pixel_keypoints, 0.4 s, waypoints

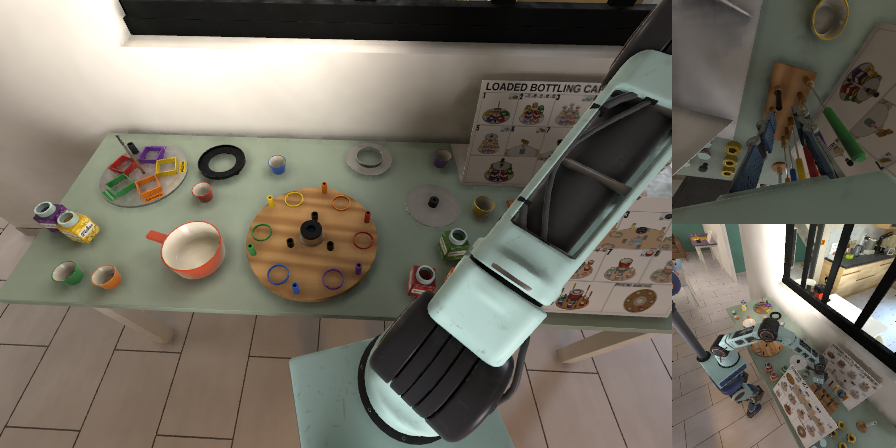R 576 -86 803, 21 44 87, -56 -68 47, 30. Base. Camera 750, 0 -56 -83

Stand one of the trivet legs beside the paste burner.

R739421523
